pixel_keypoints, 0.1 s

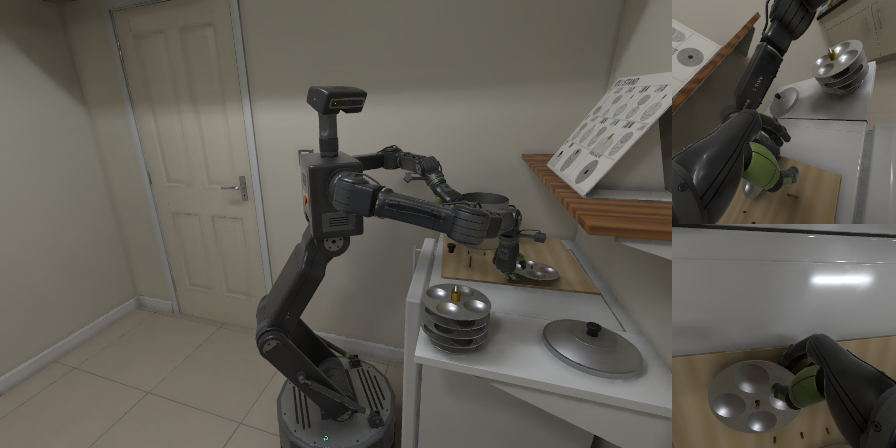R 626 158 1143, 71 41 58, -50 87 -1, 17, tips 15 31 124, 24 63 126, 6 63 125, -10 40 66, -21 39 60. L 384 -2 1144, 15 97 18, -39 -11 91, 38, tips 15 -20 124, 24 -73 125, 7 -74 125, -10 -40 66, -21 -40 59. Base. Camera 1450, -4 -94 -34

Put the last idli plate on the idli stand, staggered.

R667549501684562501680572501t500505500i499494500m500495500r500500500l500500500 L608446500604496504618499496t500500500i500500500r500500500l500500500 B500500500
